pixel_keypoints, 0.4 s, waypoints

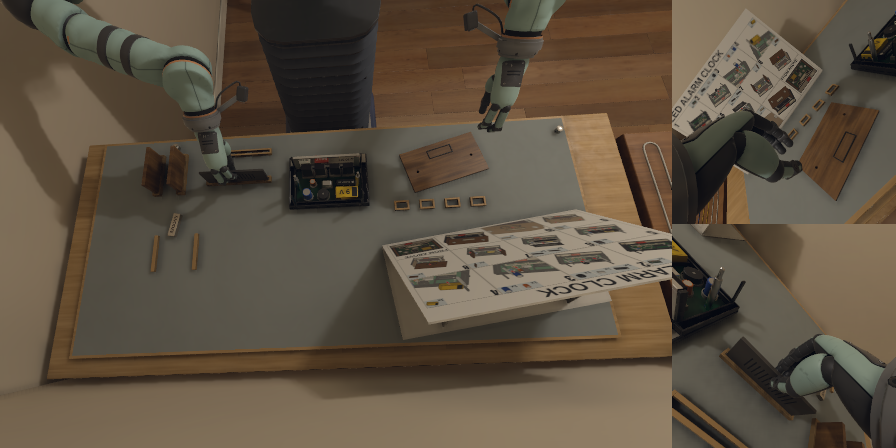R -225 -113 683, 5 26 96, 5 96 -26, 1, tips 13 34 104, 17 47 105, 3 47 105. L 285 -206 610, 4 26 96, 4 -96 26, 21, tips 13 -23 105, 18 -56 106, 3 -56 105. Base. Camera 682, -5 -26 -96

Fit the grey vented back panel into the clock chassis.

R370378495396415495395424497t501507497i500494498m500496498 L677272500645328499647351501t500500500i500499500m500500500 B500500500
